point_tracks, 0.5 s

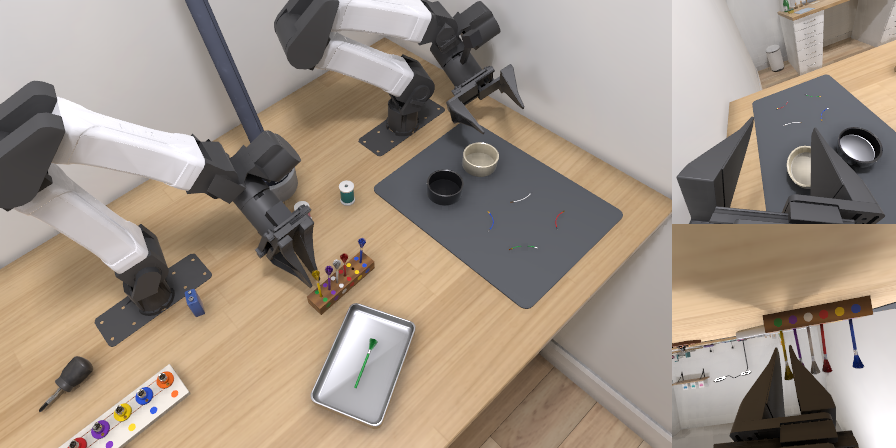R -40 87 828, 65 76 -8, 72 -58 38, 14. L 286 -189 904, 49 84 -21, -83 53 19, 75. Camera 761, -8 -60 -80
0: (262.0, 220.4, 0.837)
1: (301.9, 283.9, 0.821)
2: (317.7, 270.8, 0.834)
10: (461.6, 61.2, 0.930)
11: (475.0, 130.0, 0.913)
12: (523.3, 99.0, 0.895)

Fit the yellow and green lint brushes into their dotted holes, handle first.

0: (266.3, 223.9, 0.835)
1: (306.3, 287.6, 0.820)
2: (322.0, 274.4, 0.833)
